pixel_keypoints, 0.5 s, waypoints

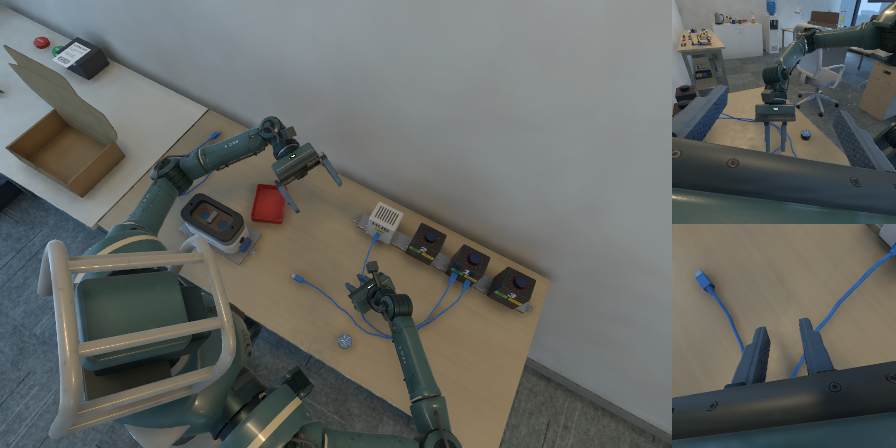R 54 165 1061, -42 -14 90, 80 -52 29, 32. L -46 -71 899, 54 79 -29, -84 54 -9, 110. Base. Camera 1889, 5 -45 -89

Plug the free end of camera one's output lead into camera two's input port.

R497584530468593512476570518 L455399500 B500500500
